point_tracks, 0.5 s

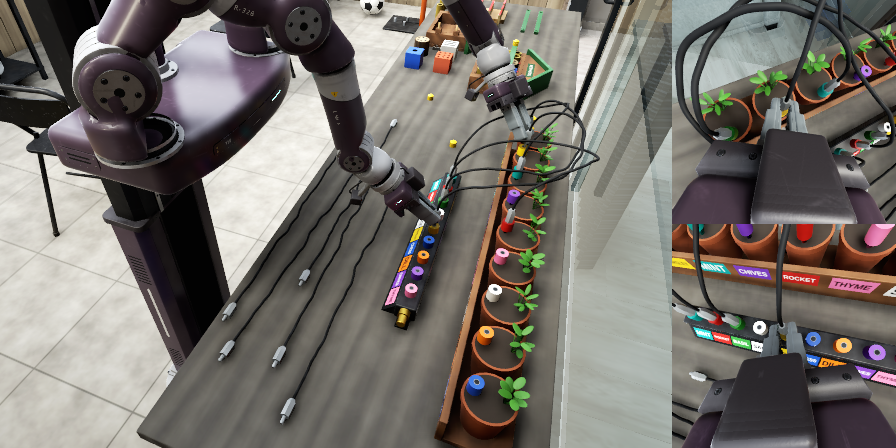R 194 -19 977, 71 51 48, -1 69 -72, 13. L 427 -207 1087, 40 91 6, -82 39 -41, 13. Base. Camera 742, 0 -73 -69
0: (391.5, 181.2, 0.919)
1: (428.8, 208.3, 0.989)
2: (430.9, 219.1, 0.965)
10: (502.5, 83.0, 1.080)
11: (517.8, 134.3, 1.080)
12: (527.2, 129.8, 1.093)
base: (0.000, 0.000, 0.000)

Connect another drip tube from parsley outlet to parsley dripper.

0: (390.9, 183.6, 0.923)
1: (428.5, 212.5, 0.988)
2: (429.8, 219.1, 0.974)
10: (501.4, 85.2, 1.084)
11: (518.5, 135.4, 1.087)
12: (524.3, 132.7, 1.095)
